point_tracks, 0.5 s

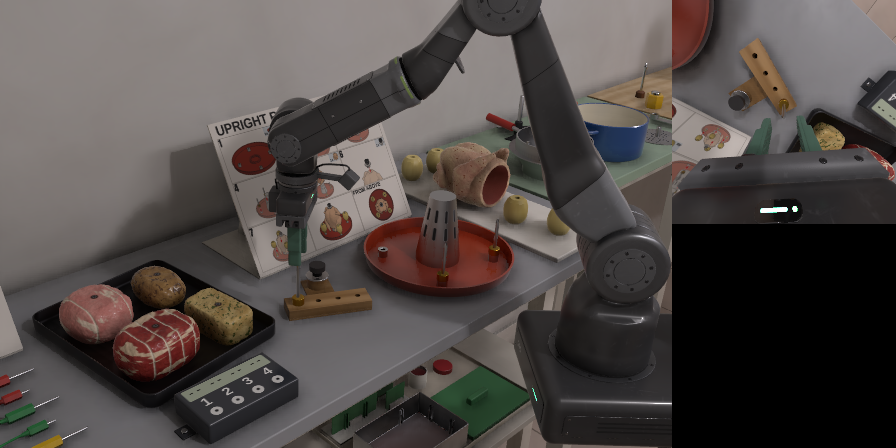R -65 47 1337, -2 89 45, -16 44 -88, 36. Camera 763, 2 -89 -45
0: (296.4, 185.7, 1.283)
1: (300.0, 243.2, 1.361)
2: (293.2, 258.8, 1.312)

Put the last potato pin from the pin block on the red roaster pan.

0: (297.4, 203.1, 1.297)
1: (297.9, 259.2, 1.375)
2: (296.4, 275.3, 1.325)
